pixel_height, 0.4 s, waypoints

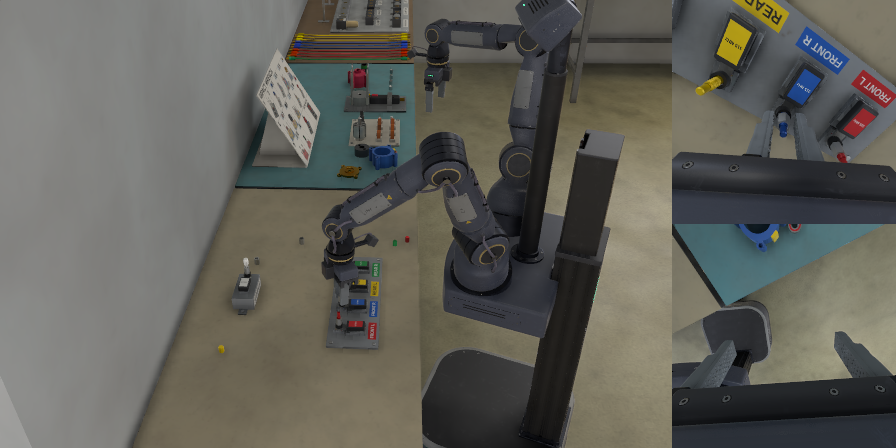R 290 931 2036, 0 100 0, 43 0 90, 110. L -20 1130 1322, -1 100 -1, 38 0 -92, 22. Base. Camera 1177, -2 57 82, 100 3 0

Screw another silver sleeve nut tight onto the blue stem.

R434100246 L340295047501397500500 B500500500
